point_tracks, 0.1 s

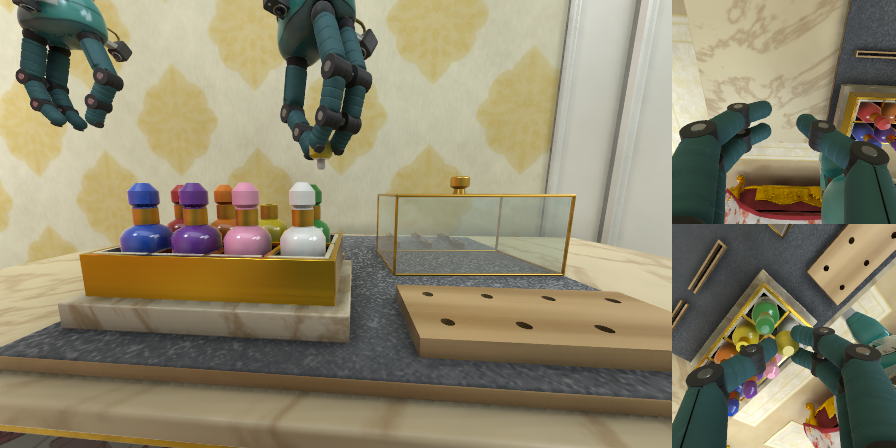R -17 -81 215, 5 100 4, 65 0 -76, 10, tips 0 -14 144, 12 14 146, -12 13 146. L -339 -145 297, 1 99 14, 100 1 -9, 22, tips 0 20 145, 12 -19 146, -12 -19 147. Base. Head 5 8. Camera 919, 0 -99 -14
0: (310.8, 9.0, 0.210)
1: (308.8, 142.9, 0.227)
2: (327.3, 134.0, 0.204)
3: (0.000, -0.014, 0.144)
4: (0.012, 0.014, 0.146)
5: (-0.012, 0.013, 0.146)
10: (63.1, 12.1, 0.280)
11: (93.8, 113.4, 0.295)
12: (65.5, 114.5, 0.299)
13: (0.000, 0.020, 0.145)
14: (0.012, -0.019, 0.146)
15: (-0.012, -0.019, 0.147)
base: (0.000, 0.000, 0.000)
head: (0.087, 0.140)

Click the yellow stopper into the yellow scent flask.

0: (270.0, 16.7, 0.223)
1: (272.6, 142.0, 0.236)
2: (281.5, 136.6, 0.221)
3: (0.000, 0.018, 0.125)
4: (0.012, -0.010, 0.134)
5: (-0.012, -0.011, 0.134)
10: (62.9, 12.1, 0.280)
11: (93.8, 113.4, 0.295)
12: (65.4, 114.6, 0.299)
13: (0.000, 0.019, 0.145)
14: (0.012, -0.020, 0.146)
head: (0.086, 0.139)
